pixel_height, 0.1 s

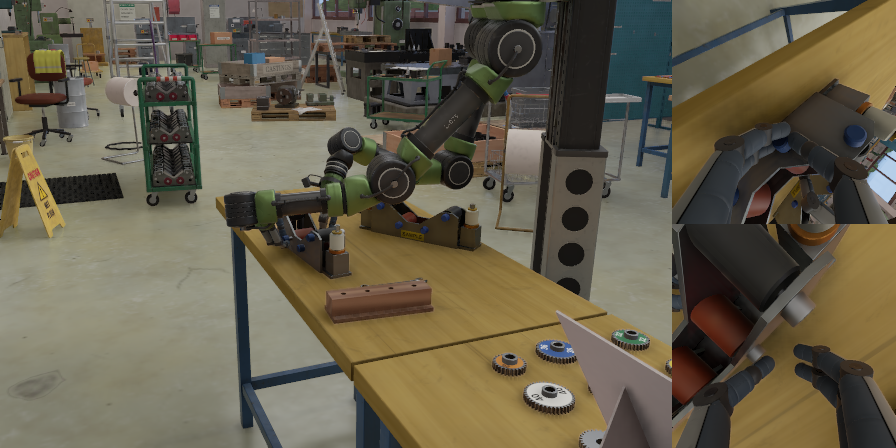R -30 552 1690, -17 99 -2, 22 6 97, 20, tips 0 -19 145, 12 19 146, -12 19 147. L -139 552 1622, 32 76 56, 3 -60 80, 4, tips 0 12 145, 12 -2 144, -12 -16 147. Base. Camera 595, 0 30 95, 100 0 0

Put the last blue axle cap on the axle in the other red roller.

R323228042500500500502t500499501i500500500m500500500 L283236043500500500496t500495498i500500500m500510496 B500500500
